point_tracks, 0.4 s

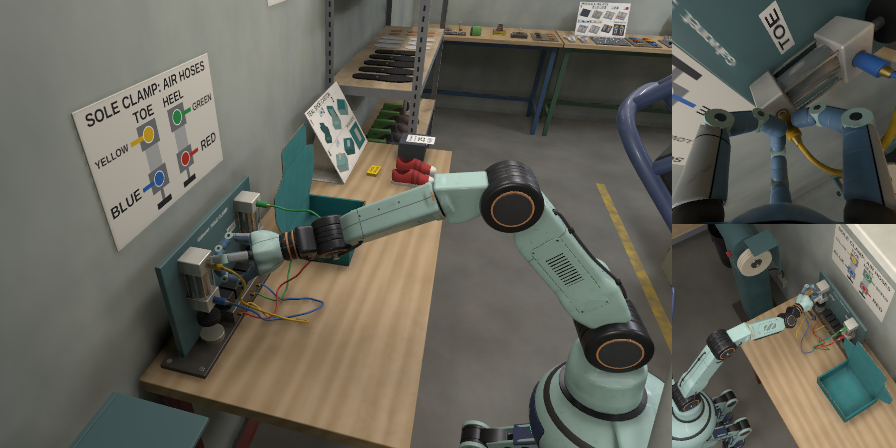R -254 81 911, -97 22 1, 19 84 -51, 7, tips 0 -6 124, 14 9 133, -13 -1 131. Base. Camera 810, 1 -83 -55
0: (268.0, 249.7, 0.910)
1: (210.8, 256.8, 0.918)
2: (211.4, 268.6, 0.904)
3: (0.000, -0.006, 0.124)
4: (0.014, 0.009, 0.133)
5: (-0.013, -0.001, 0.131)
base: (0.000, 0.000, 0.000)

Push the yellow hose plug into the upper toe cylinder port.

0: (271.1, 251.8, 0.907)
1: (213.2, 253.9, 0.920)
2: (214.4, 275.5, 0.895)
3: (0.000, -0.023, 0.133)
4: (0.020, 0.012, 0.133)
5: (-0.019, 0.010, 0.133)
